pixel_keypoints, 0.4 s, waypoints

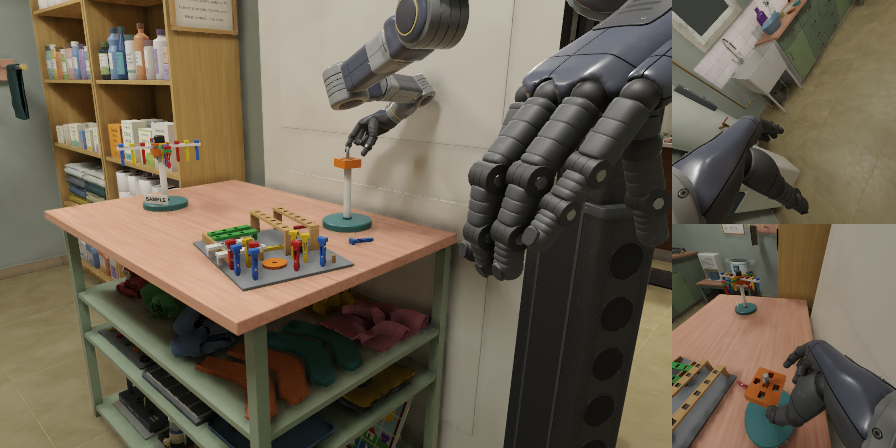R 57 -211 1398, -47 88 -5, -54 -25 81, 42, tips 15 7 124, 15 86 125, 6 43 74, -10 41 64, -21 40 59. L 135 6 281, 0 96 29, 96 -8 26, 96, tips 15 12 123, 21 -106 124, 4 -106 125, -13 -107 122, -28 -104 102. Base. Camera 1215, 0 -96 -28

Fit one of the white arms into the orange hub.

R539324497525379499515376495t500501500i500501500m500500500r500499502l500500500 L765177500 B500500500
